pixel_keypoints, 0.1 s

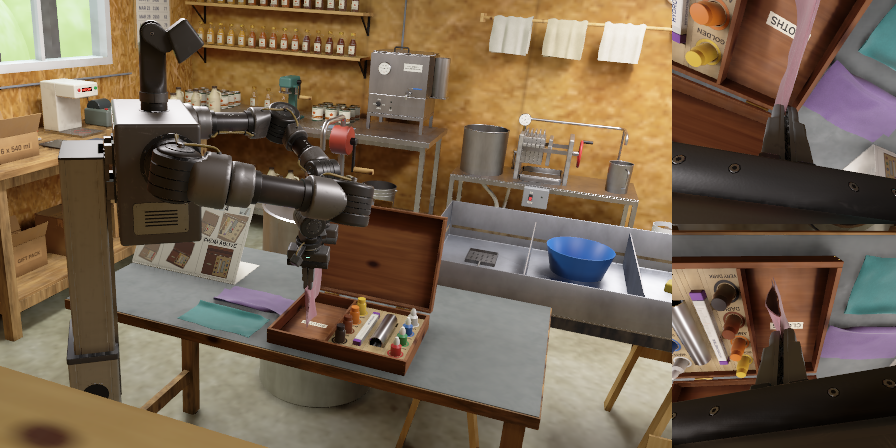R -78 168 1764, -4 86 51, -99 -10 10, 2. L -56 113 1928, -5 91 42, -99 -10 10, 2. Base. Camera 924, 6 -94 -32

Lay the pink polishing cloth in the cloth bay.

R476535500478589500474588500 L491502499488555499492555499 B500500500
